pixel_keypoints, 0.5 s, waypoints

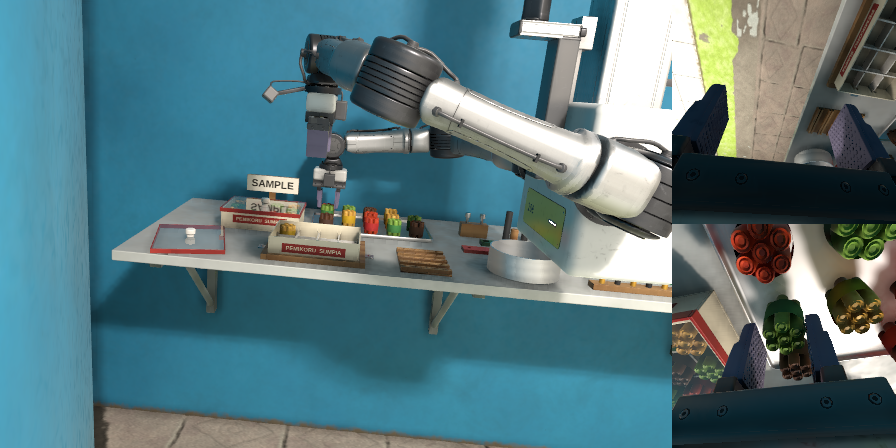R -24 -62 1625, -8 97 25, 100 9 -3, 38. L -33 -148 1066, -8 97 24, 4 -24 97, 94. Base. Camera 407, 8 -97 -24

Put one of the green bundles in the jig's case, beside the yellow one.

R491382454476443454494448455 L487291500 B500500500
